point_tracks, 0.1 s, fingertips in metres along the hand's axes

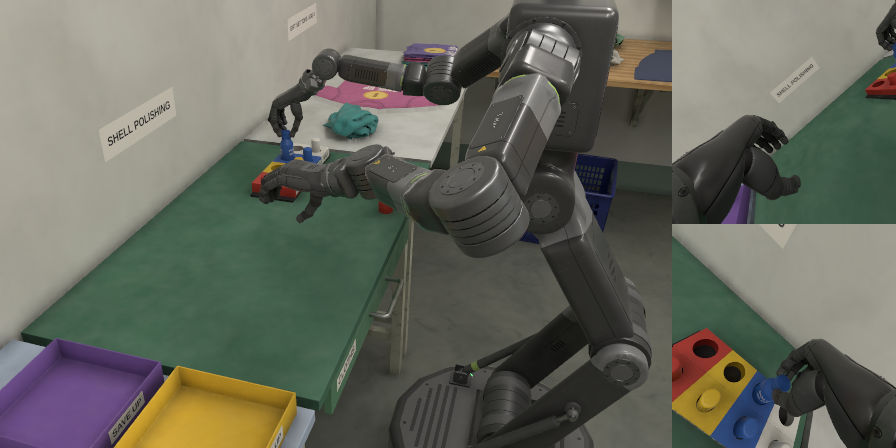R -138 -252 1769, -5 86 51, -98 -13 12, 19, tips 15 30 124, 21 63 126, 4 64 125, -12 58 122, -27 59 109. L -90 -35 1212, -40 63 66, 75 65 -16, 51, tips 15 -14 124, 21 -80 126, 4 -79 126, -12 -80 121, -28 -82 109. Base. Camera 1553, -1 -87 -50
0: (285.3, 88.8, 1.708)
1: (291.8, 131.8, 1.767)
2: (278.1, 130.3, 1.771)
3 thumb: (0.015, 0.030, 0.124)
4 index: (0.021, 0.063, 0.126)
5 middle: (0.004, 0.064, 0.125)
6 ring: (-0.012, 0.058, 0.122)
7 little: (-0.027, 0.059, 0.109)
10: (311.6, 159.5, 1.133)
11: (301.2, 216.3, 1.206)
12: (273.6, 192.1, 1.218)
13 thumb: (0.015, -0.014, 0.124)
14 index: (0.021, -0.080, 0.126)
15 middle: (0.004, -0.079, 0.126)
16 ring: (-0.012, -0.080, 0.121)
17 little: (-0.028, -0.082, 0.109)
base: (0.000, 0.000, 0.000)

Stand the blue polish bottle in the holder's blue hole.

0: (285.4, 88.8, 1.709)
1: (289.3, 131.5, 1.768)
2: (280.8, 130.6, 1.771)
3 thumb: (0.016, 0.037, 0.122)
4 index: (0.021, 0.057, 0.124)
5 middle: (0.004, 0.061, 0.124)
6 ring: (-0.012, 0.057, 0.122)
10: (311.7, 159.6, 1.133)
11: (301.2, 216.3, 1.206)
12: (273.6, 192.1, 1.218)
13 thumb: (0.015, -0.013, 0.124)
15 middle: (0.004, -0.080, 0.126)
16 ring: (-0.012, -0.081, 0.121)
17 little: (-0.027, -0.082, 0.109)
